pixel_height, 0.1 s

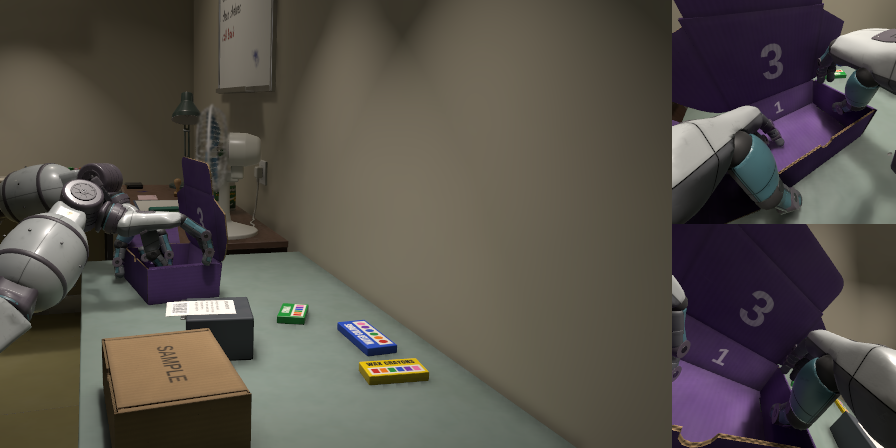R -303 340 1306, 53 85 4, 82 -52 22, 54, tips 21 22 153, 29 98 155, 6 96 154. L -439 390 1424, 3 91 -41, -96 -9 -26, 53, tips 21 -8 153, 25 -109 154, 8 -54 91. Base. Camera 416, 1 18 98, 100 -4 0

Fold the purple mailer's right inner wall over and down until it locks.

R191276051495499504501t484493499i502488500m500500500 L141277010499499507498t500499500i496504500m500500500 B500500500
